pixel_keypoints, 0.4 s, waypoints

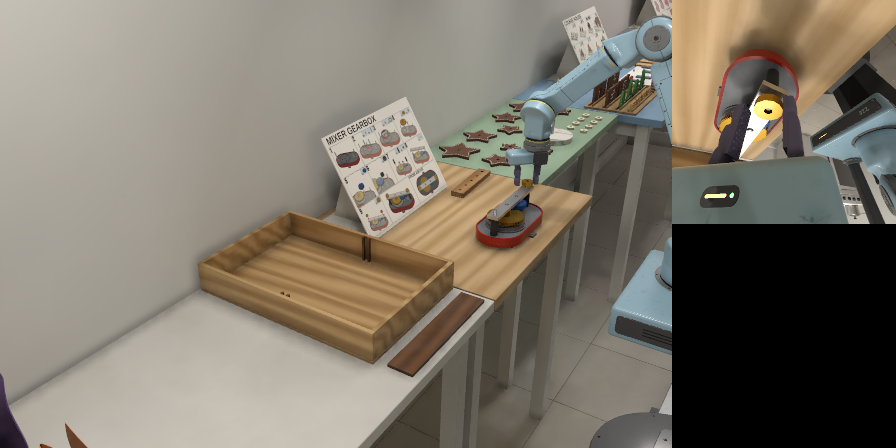R 535 -120 1823, 4 89 45, 99 -9 8, 40. Base. Camera 1702, -4 -89 -46

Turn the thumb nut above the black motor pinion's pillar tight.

R698370501684435499704430504 B500500500
